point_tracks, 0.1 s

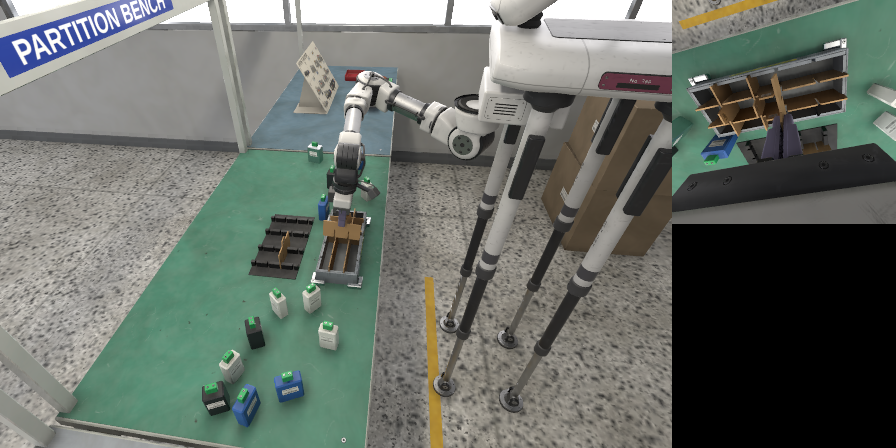R 18 -7 1112, -6 76 65, -15 64 -75, 2. Base. Camera 852, -2 -76 -64
0: (344.0, 187.7, 1.034)
1: (341.6, 218.2, 1.121)
2: (340.5, 222.9, 1.104)
base: (0.000, 0.000, 0.000)

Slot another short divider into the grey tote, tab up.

0: (344.3, 190.9, 1.040)
1: (341.9, 221.2, 1.125)
2: (340.9, 225.4, 1.110)
